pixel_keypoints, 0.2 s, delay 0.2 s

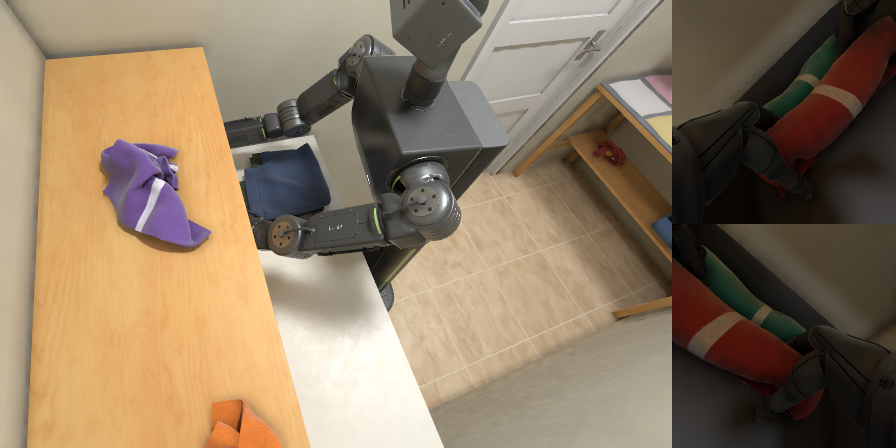R -544 -133 1071, -27 57 77, -90 14 -42, 81, tips 12 -10 103, 18 88 105, 3 90 105, -11 90 102, -24 88 86. L -486 14 1002, -32 39 87, 95 6 32, 81, tips 13 11 103, 18 -89 104, 3 -89 106, -11 -89 102, -23 -87 86. Base. Camera 980, 14 -47 -87

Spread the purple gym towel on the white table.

R335401500356438500323442500t500500500i500501500m500500500r500500500l500500500 L342482500365505500330504500t500500500i500500500m500500500r500500500l500500500 B500500500
